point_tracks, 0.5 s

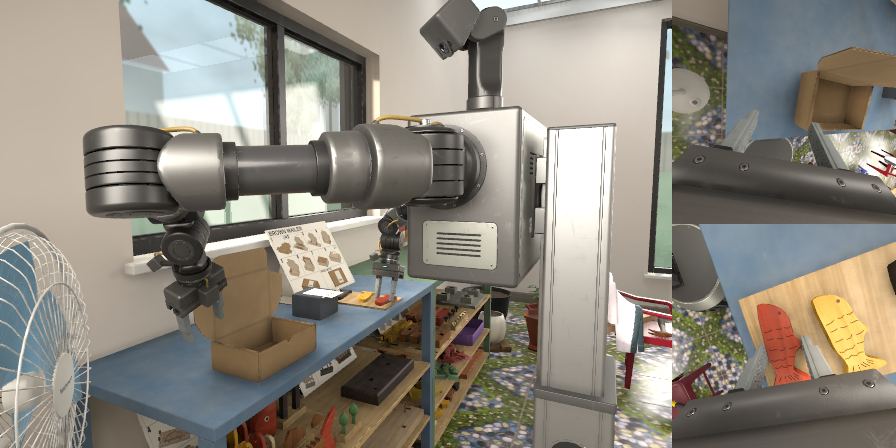R 175 263 1621, -16 98 -15, -81 -4 58, 47. L -266 202 905, -1 85 53, 55 -44 71, 69. Base. Camera 447, -1 -100 -10
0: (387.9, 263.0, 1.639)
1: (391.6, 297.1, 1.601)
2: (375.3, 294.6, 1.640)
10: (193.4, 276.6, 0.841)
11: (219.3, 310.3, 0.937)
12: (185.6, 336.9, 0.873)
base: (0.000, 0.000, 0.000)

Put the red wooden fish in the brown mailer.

0: (388.2, 247.8, 1.629)
1: (389.1, 281.6, 1.595)
2: (376.8, 279.7, 1.629)
10: (193.3, 276.7, 0.841)
11: (219.2, 310.4, 0.937)
12: (185.5, 337.0, 0.873)
